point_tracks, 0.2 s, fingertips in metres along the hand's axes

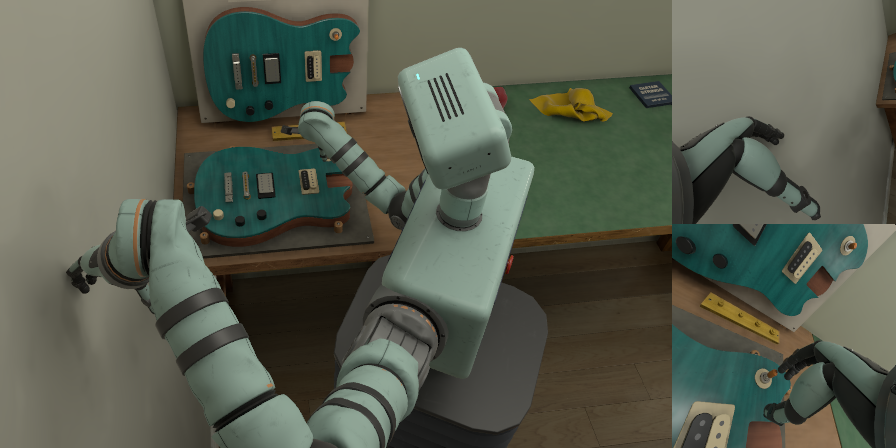R -23 -189 1641, -2 64 77, 37 -71 60, 42, tips 8 12 104, 18 66 105, 3 66 106. L -270 88 810, -2 64 77, 92 31 -24, 81, tips 13 10 103, 18 -89 104, 4 -90 105. Base. Camera 1223, 2 -65 -76
0: (326.5, 112.6, 1.549)
1: (321.3, 156.8, 1.622)
2: (330.6, 141.4, 1.659)
3 thumb: (0.008, 0.012, 0.104)
4 index: (0.018, 0.066, 0.105)
5 middle: (0.003, 0.066, 0.106)
10: (94.3, 232.5, 0.718)
11: (154.3, 306.2, 0.798)
12: (86.9, 279.7, 0.822)
13 thumb: (0.013, 0.010, 0.103)
14 index: (0.018, -0.089, 0.104)
15 middle: (0.004, -0.090, 0.105)
base: (0.000, 0.000, 0.000)

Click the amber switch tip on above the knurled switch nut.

0: (326.2, 113.7, 1.551)
1: (321.1, 157.9, 1.625)
2: (330.3, 142.4, 1.662)
5 middle: (0.004, 0.066, 0.106)
10: (94.2, 232.6, 0.718)
11: (154.2, 306.3, 0.798)
12: (86.9, 279.8, 0.822)
15 middle: (0.003, -0.090, 0.105)
